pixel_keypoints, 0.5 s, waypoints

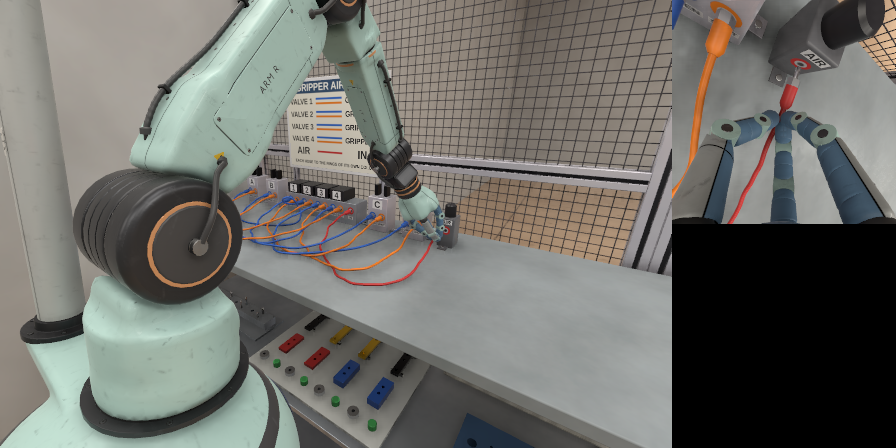R 254 27 803, 55 69 47, 68 -4 -73, 1, tips 0 -15 148, 6 1 149, -4 1 148. Base. Camera 366, -2 -94 -34

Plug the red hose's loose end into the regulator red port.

R580464506594516510606515501t500515493i477489485m520489486 B500500500
